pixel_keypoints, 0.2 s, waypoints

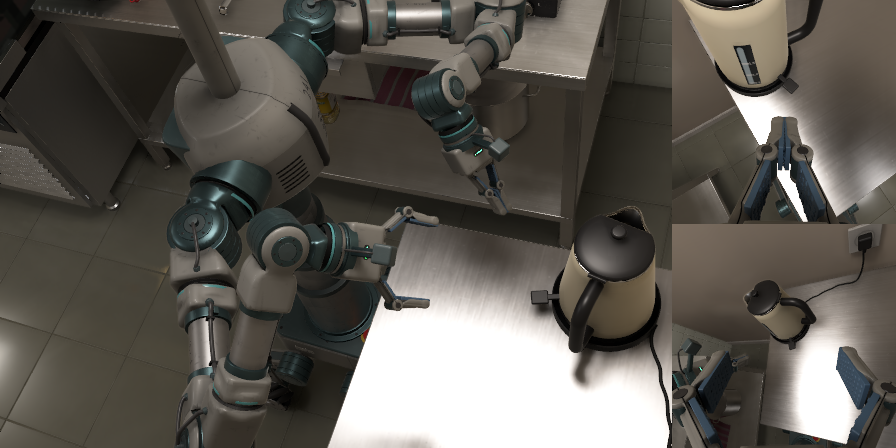R 125 52 1065, 90 14 41, -12 99 -8, 96. L 273 -32 1320, 52 79 34, -79 59 -18, 0. Camera 1355, -22 -50 -84

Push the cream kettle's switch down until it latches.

R513539500597492500587621500 L629431509659518513670505512
